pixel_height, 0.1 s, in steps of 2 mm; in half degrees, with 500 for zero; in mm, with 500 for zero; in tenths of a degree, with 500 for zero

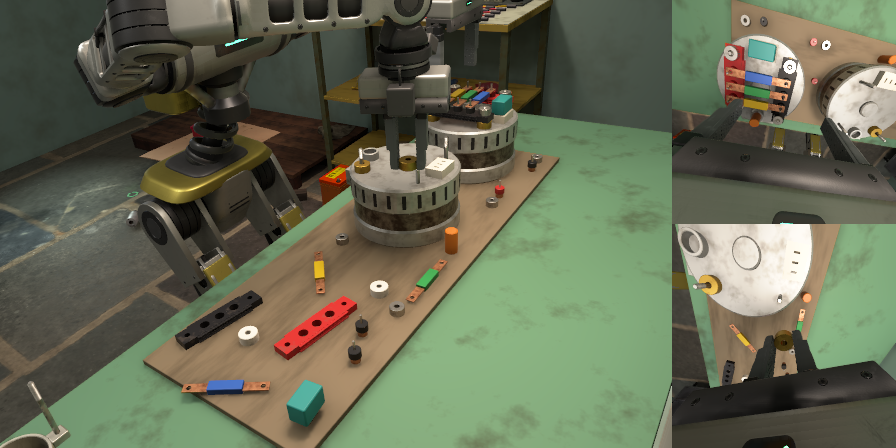R 65 325 693, 0 100 -1, 97 -1 -25, 25. L 176 286 958, 0 100 0, -61 0 -79, 110. Base. Camera 1338, -5 52 85, 99 10 0

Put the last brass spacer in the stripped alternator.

R415144509500500500494 L454067526
